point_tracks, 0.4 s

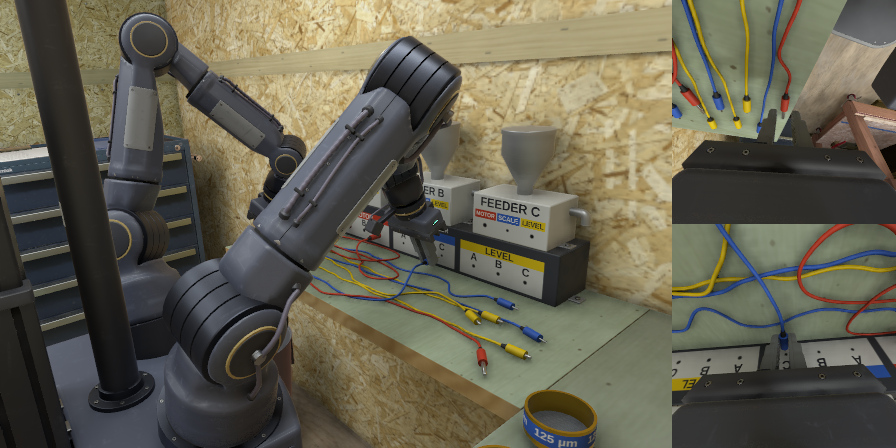R 187 68 980, 37 78 51, -61 -20 76, 12. L -153 44 1077, -26 80 54, -67 25 -70, 21. Base. Camera 1180, -5 -95 -30
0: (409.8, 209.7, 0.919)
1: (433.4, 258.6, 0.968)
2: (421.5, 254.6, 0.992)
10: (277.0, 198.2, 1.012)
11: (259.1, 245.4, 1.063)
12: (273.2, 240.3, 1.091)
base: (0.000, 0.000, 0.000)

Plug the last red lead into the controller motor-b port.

0: (411.7, 208.6, 0.922)
1: (433.3, 256.2, 0.976)
2: (425.7, 253.7, 0.991)
10: (276.1, 202.1, 1.016)
11: (258.4, 248.9, 1.067)
12: (272.4, 243.8, 1.095)
